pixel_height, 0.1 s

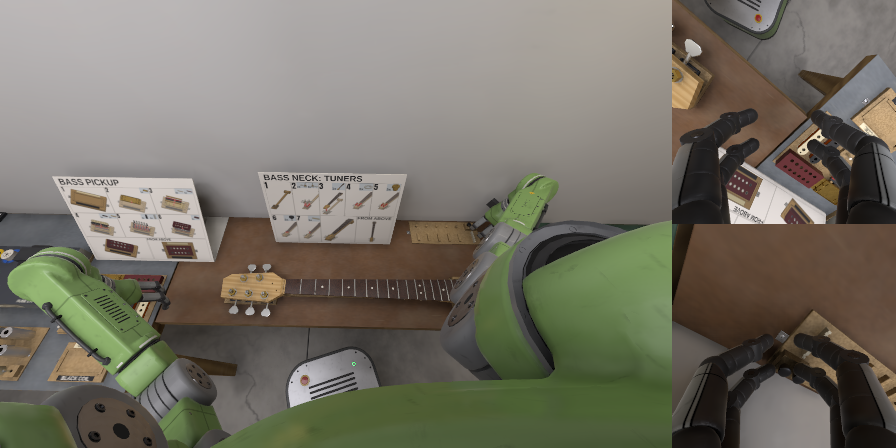R 535 764 476, -9 99 12, -81 0 -59, 20, tips 18 -18 147, 18 18 146, -18 18 146, -18 -18 147. L -492 654 157, 0 100 0, -78 0 -63, 55, tips 19 36 147, 18 -36 147, -18 -36 147, -18 35 147. Base. Head -16 57. Camera 794, 0 84 54, 100 0 0

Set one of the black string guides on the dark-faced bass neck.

R479228027500500500501t500500499i500500500m500501500r500500500 L147308140500500500499i500500500m500500500r500500500 B500500500
